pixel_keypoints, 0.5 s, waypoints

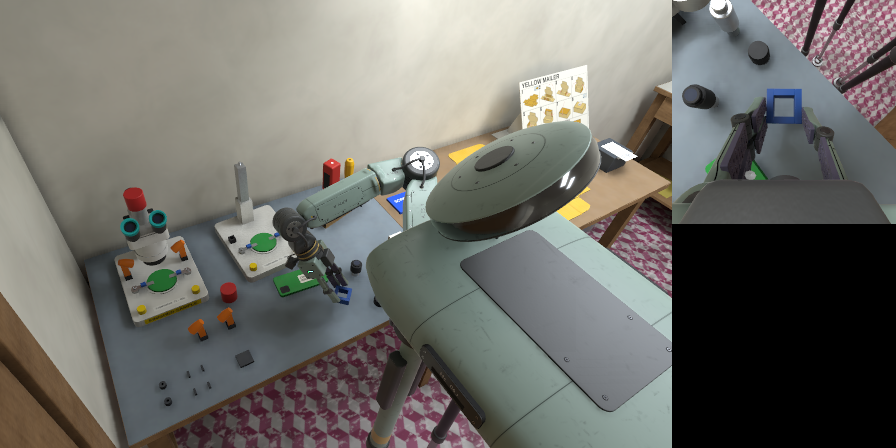R 1 176 1207, 46 71 53, -21 67 -71, 44. Base. Camera 1036, 6 -72 -69

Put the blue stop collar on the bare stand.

R463519479482539499489560507 B500500500
